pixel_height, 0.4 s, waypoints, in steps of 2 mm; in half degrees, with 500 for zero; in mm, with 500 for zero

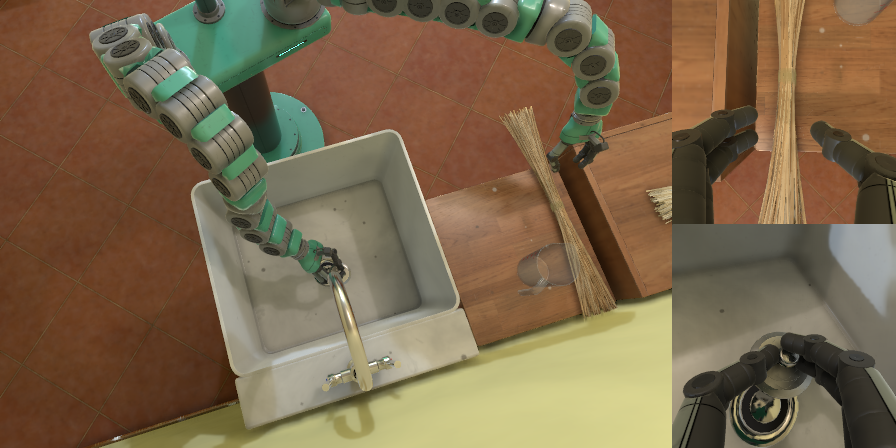R 7 1246 151, 69 66 -30, -17 -26 -95, 6, tips 0 -12 144, 12 5 144, -12 17 147. L 594 1038 403, 14 90 -41, -96 3 -26, 46, tips 0 32 145, 12 -31 147, -12 -31 147. Camera 1893, 0 97 23, 100 0 0

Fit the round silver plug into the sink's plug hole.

R326267299496500498494t500520490i500494497m500471485 L561187395495499502501t500500500i500500500m500500500
